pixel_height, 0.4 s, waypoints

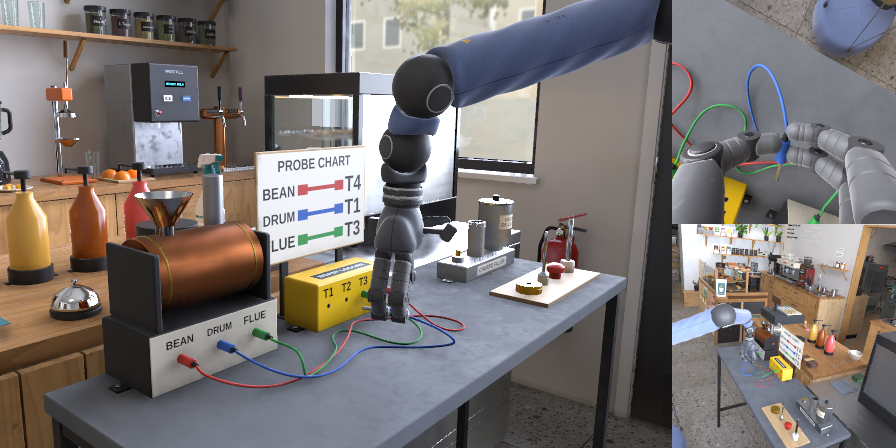R 95 321 917, -3 100 0, -32 -1 -95, 4, tips 0 -14 157, 15 12 160, -15 14 160. Base. Camera 397, 0 19 98, 100 -1 0

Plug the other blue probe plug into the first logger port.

R373321039501533501496t500513492i500488494m500486493 B500500500
